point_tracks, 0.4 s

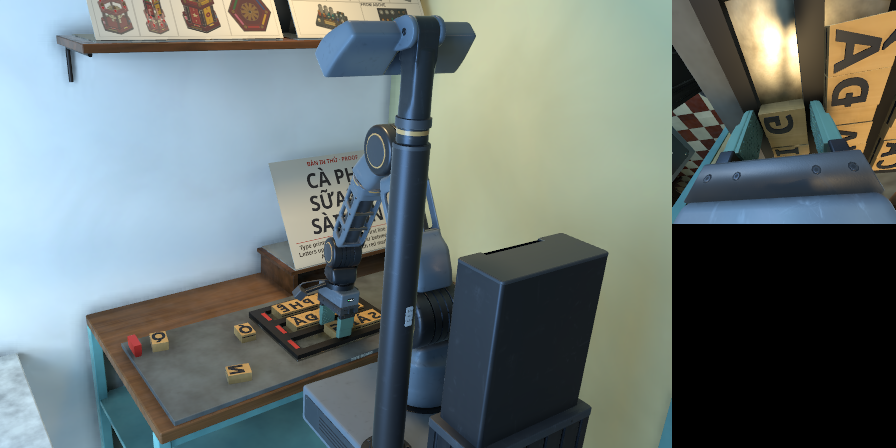R -1 241 1478, -9 95 31, -57 -30 76, 60. Base. Camera 790, 4 -94 -35
0: (339.0, 277.9, 1.440)
1: (344.1, 331.3, 1.447)
2: (325.1, 316.9, 1.508)
base: (0.000, 0.000, 0.000)

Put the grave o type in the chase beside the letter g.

0: (336.9, 270.3, 1.432)
1: (342.2, 324.0, 1.439)
2: (323.1, 309.8, 1.500)
